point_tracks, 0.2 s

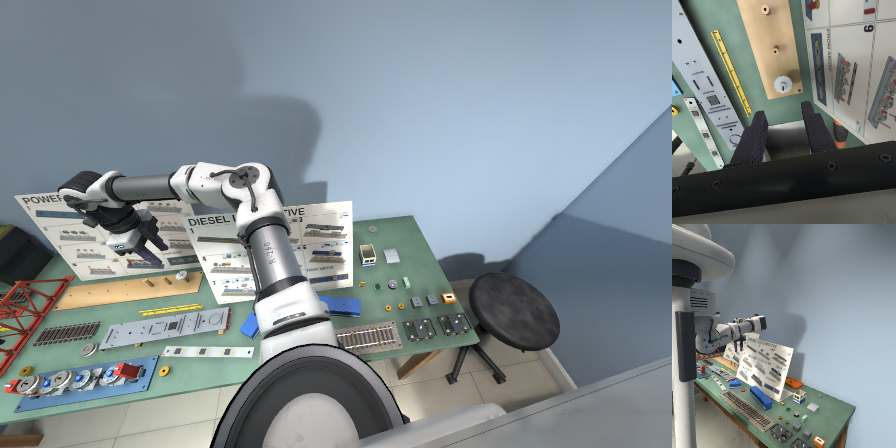R -493 84 625, 7 68 73, -15 -72 68, 39. Base. Camera 674, 0 -68 -73
0: (126.0, 224.0, 0.537)
1: (154.1, 261.8, 0.605)
2: (162.2, 244.7, 0.645)
base: (0.000, 0.000, 0.000)

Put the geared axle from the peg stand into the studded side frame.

0: (129.2, 227.1, 0.545)
1: (156.5, 264.0, 0.613)
2: (164.3, 247.0, 0.653)
